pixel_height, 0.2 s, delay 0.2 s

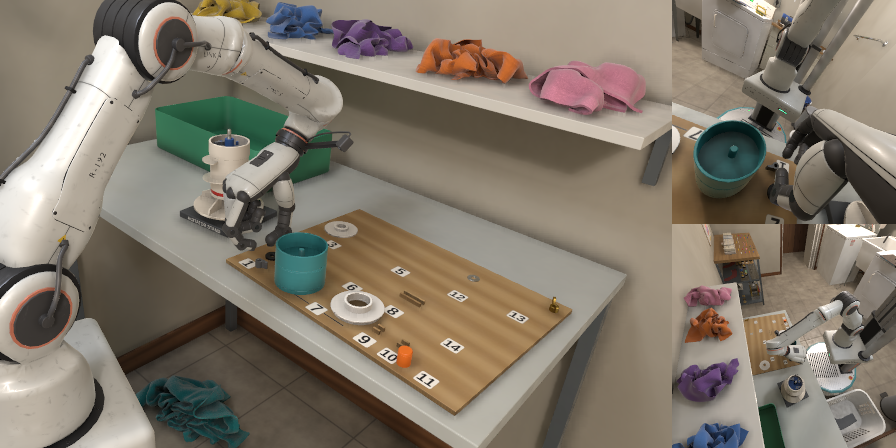R -97 529 942, 5 99 -13, -80 -5 -60, 8, tips 24 45 155, 25 88 157, 9 61 105, -14 57 94, -30 56 85. Base. Camera 572, 4 44 90, 100 -8 0

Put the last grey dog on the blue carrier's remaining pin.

R259251035489503492499t500500500i500500500m500500500r500500499l500500500 B500500500
